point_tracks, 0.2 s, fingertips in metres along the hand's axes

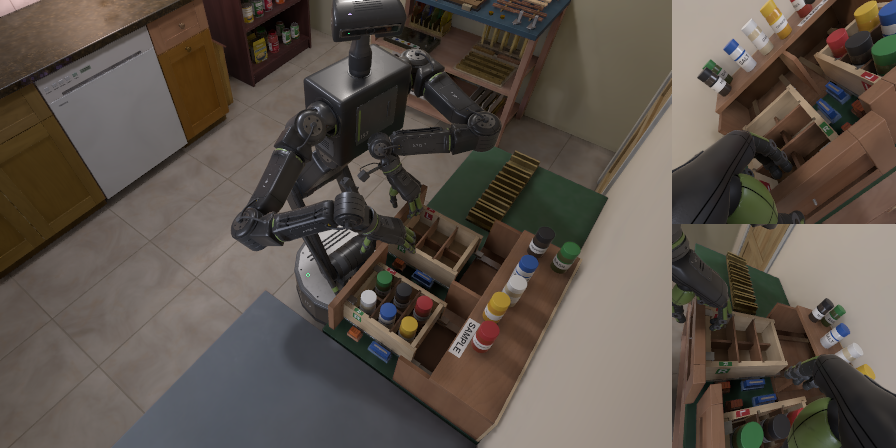R 129 56 1152, 1 60 80, 98 -18 12, 96, tips 15 -12 123, 21 106 124, 4 106 125, -13 107 122, -28 104 102. L 206 -45 1371, 6 60 80, -76 -49 42, 43, tips 14 -18 125, 23 -76 126, 6 -76 126, -10 -40 66, -21 -39 60. Base. Camera 1213, -1 -61 -79
0: (389.0, 216.0, 1.056)
1: (363.2, 248.7, 1.145)
2: (406.3, 240.5, 1.159)
3 thumb: (0.015, -0.012, 0.123)
4 index: (0.021, 0.106, 0.124)
5 middle: (0.004, 0.106, 0.125)
6 ring: (-0.013, 0.107, 0.122)
7 little: (-0.028, 0.104, 0.102)
10: (404.5, 182.2, 1.275)
11: (393.5, 203.5, 1.384)
12: (410.4, 213.1, 1.357)
13 thumb: (0.014, -0.018, 0.125)
14 index: (0.023, -0.076, 0.126)
15 middle: (0.006, -0.076, 0.126)
16 ring: (-0.010, -0.040, 0.066)
17 little: (-0.021, -0.039, 0.060)
base: (0.000, 0.000, 0.000)

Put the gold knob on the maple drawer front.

0: (388.9, 216.0, 1.057)
1: (363.1, 248.7, 1.145)
2: (406.2, 240.5, 1.159)
10: (413.1, 177.3, 1.250)
11: (400.7, 198.8, 1.361)
12: (419.2, 209.7, 1.332)
13 thumb: (0.015, -0.015, 0.125)
14 index: (0.024, -0.078, 0.126)
15 middle: (0.006, -0.079, 0.125)
